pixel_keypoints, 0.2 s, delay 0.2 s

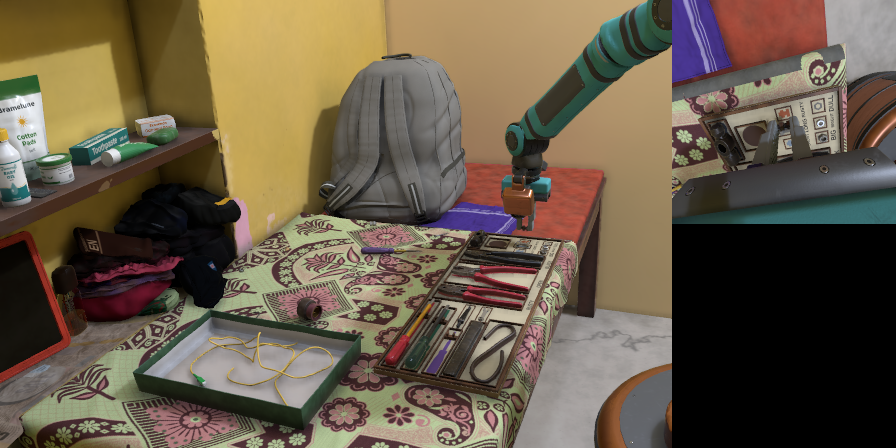R 474 2 1728, 8 93 36, 89 10 -44, 17. Base. Camera 725, -8 -93 -36

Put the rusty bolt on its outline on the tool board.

R688449506681515505693516507 B500500500
